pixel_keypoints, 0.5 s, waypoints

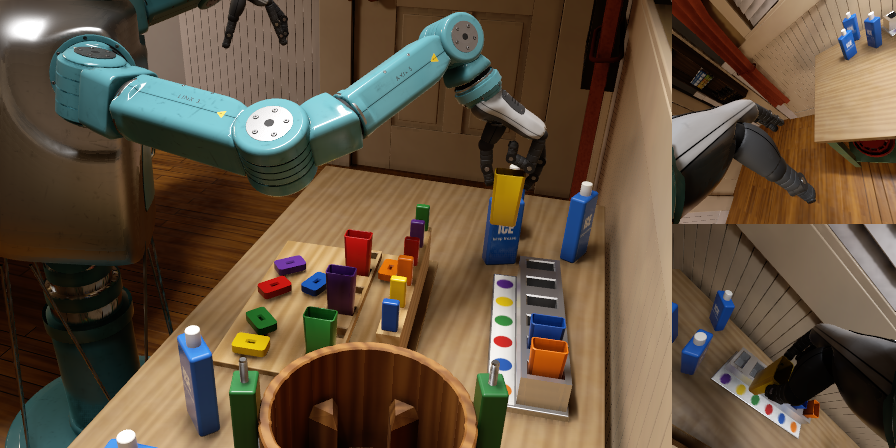R 255 -65 975, -1 87 49, 97 13 -21, 24, tips 15 19 124, 16 72 125, 6 45 63. L -167 -377 1369, 0 88 48, -96 13 -24, 96, tips 15 12 123, 21 -106 124, 4 -106 125. Base. Camera 628, 0 -88 -48

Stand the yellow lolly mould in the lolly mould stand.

R731379504707490501727494504t501514498i501486497m500500500 L415140500391228500446223500
